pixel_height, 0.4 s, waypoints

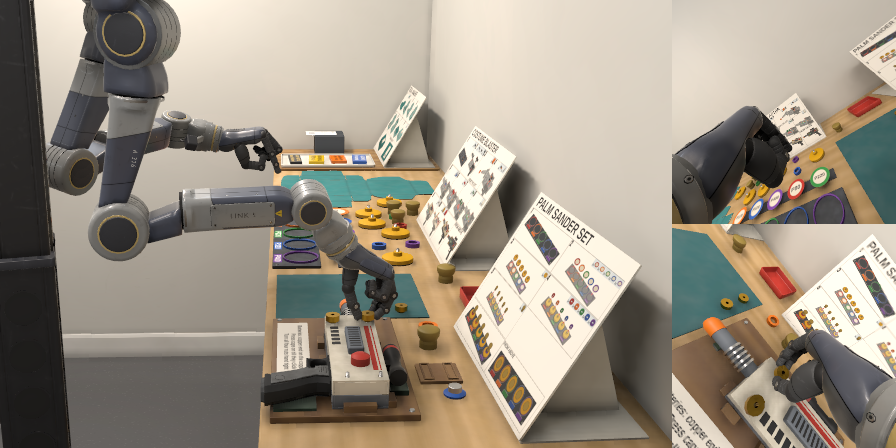R 59 550 1389, 0 100 0, 92 1 40, 15, tips 16 32 124, 23 62 124, 7 64 124, -10 40 58, -21 40 53. L -128 394 1843, 64 76 4, -76 65 -4, 0, tips 21 -44 80, 17 -48 124, 6 -44 74, -10 -40 66, -22 -39 59. Base. Camera 614, 0 27 96, 100 -1 0

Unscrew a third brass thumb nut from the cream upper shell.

R366310065501409500485t499516495i499494498m500492497r500501499l500501499 L275168220t500500501i500500500m500500500r500500500l500500500 B500500500
